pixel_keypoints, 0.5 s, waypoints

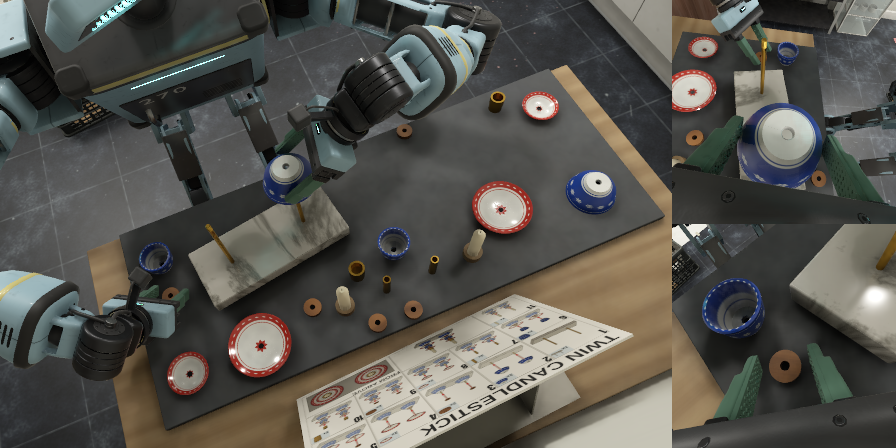R -303 128 952, 15 -24 96, 99 9 -13, 47. L -74 -81 825, -63 47 62, -21 -87 44, 81. Base. Camera 916, -8 -43 -90

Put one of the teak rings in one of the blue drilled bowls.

R299644499328602496339604502 L504372533452401526462471533 B500500500
